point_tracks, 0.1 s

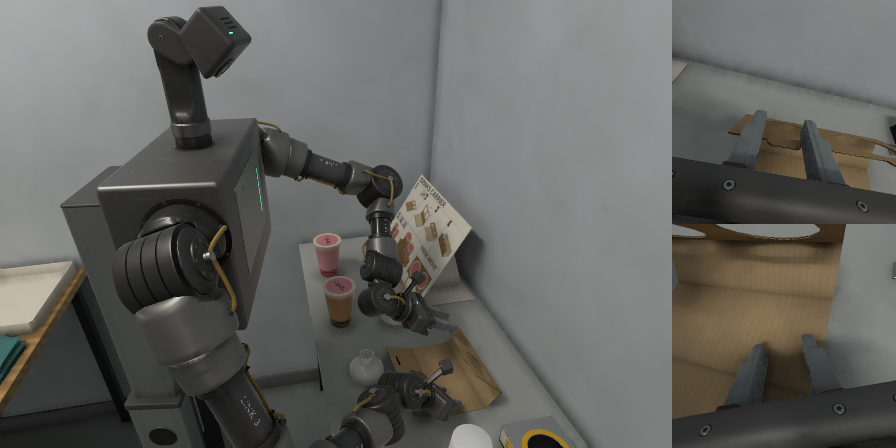R 266 409 1004, 65 35 68, 57 37 -74, 36. L 283 246 1081, 89 31 33, 17 46 -87, 36. Base. Camera 863, -4 -88 -47
0: (421.8, 393.0, 0.923)
1: (439.0, 389.2, 1.024)
2: (457.1, 405.1, 0.983)
10: (407.1, 308.5, 1.041)
11: (451.1, 327.3, 1.057)
12: (442.3, 312.9, 1.105)
base: (0.000, 0.000, 0.000)

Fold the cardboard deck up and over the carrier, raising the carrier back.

0: (421.7, 396.1, 0.927)
1: (438.2, 393.2, 1.028)
2: (456.2, 409.2, 0.987)
10: (406.4, 309.0, 1.041)
11: (450.4, 328.5, 1.056)
12: (441.3, 313.2, 1.107)
